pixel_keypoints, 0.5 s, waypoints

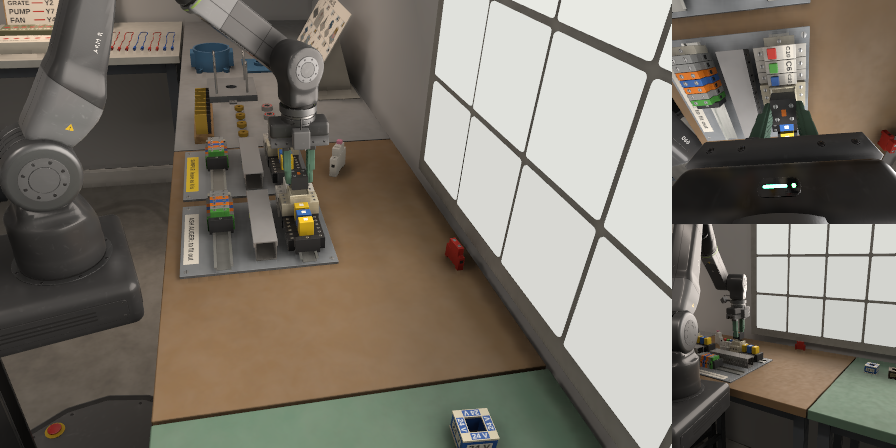R -74 -96 1126, -3 84 54, 98 -9 18, 32. Base. Camera 1494, 3 -84 -54

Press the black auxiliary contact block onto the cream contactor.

R462356509451440509472438508 B500500500
